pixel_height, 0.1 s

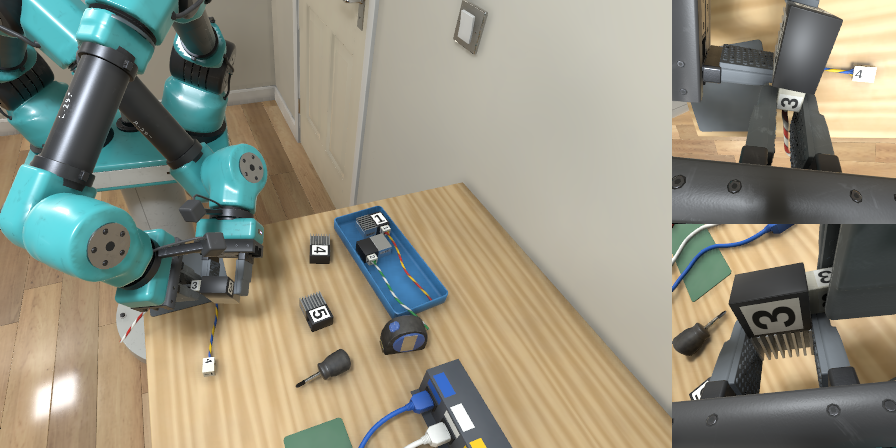R -142 538 396, 0 50 -86, -98 15 8, 39. L -196 516 377, 31 89 33, 3 33 -94, 15. Camera 652, 4 70 71, 100 -5 0

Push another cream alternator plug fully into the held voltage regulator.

R219287111500504498490 L191286137500500499486
